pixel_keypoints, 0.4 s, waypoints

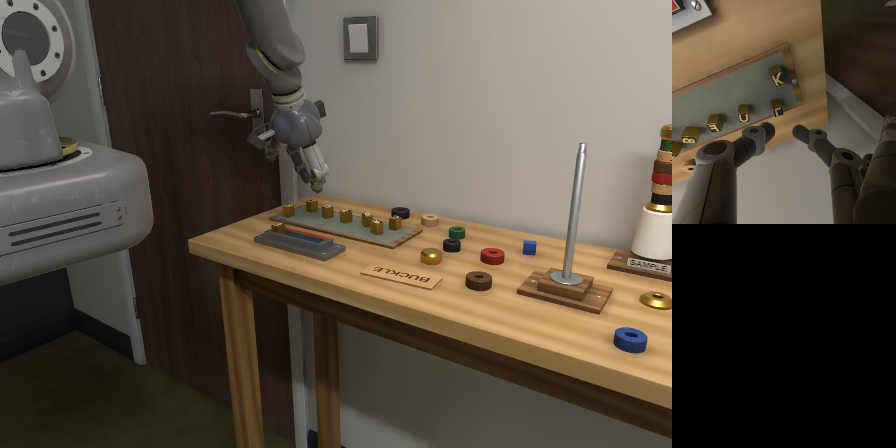R -54 -97 1114, 18 75 64, -52 -48 71, 23, tips 0 -24 176, 30 124 157, 0 22 178, -30 121 161. Camera 348, -2 -95 -32

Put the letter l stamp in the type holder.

R474357494473438501477421498t500500500i500500500m500499500r500502497
